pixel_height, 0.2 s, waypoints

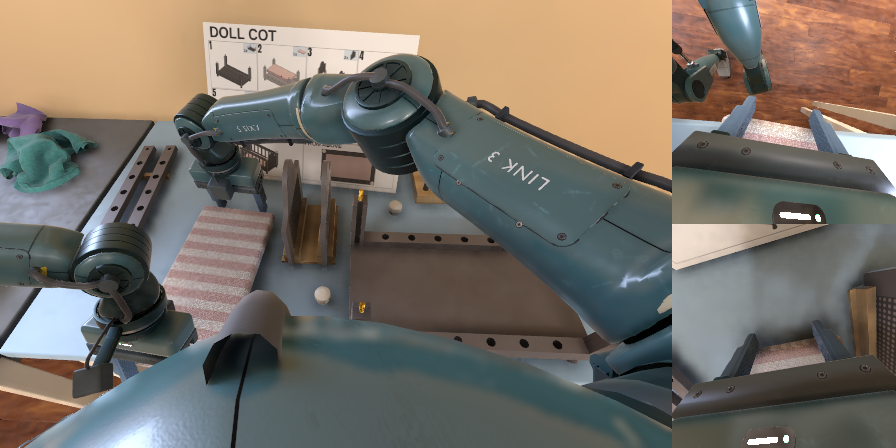R -189 472 417, 1 99 11, 99 0 -15, 75. L -241 468 91, -7 93 -37, -99 -1 15, 75. Base. Head -12 52. Camera 503, 0 79 61, 100 0 0

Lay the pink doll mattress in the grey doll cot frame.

R240207030500500500500 L163374032500500500500 B500500500
